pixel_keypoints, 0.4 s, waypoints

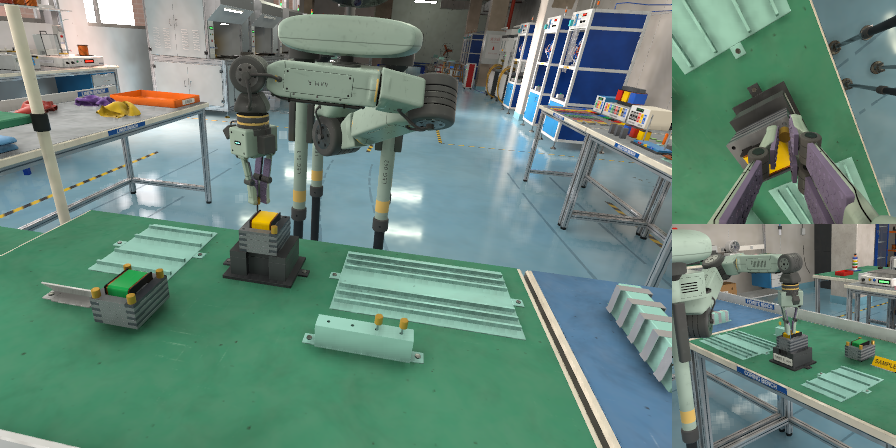R -171 -62 859, -4 91 42, 61 -31 73, 10. Base. Camera 466, 6 -91 -42

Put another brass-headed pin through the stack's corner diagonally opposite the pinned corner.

R418381506416464508425460502 B500500500
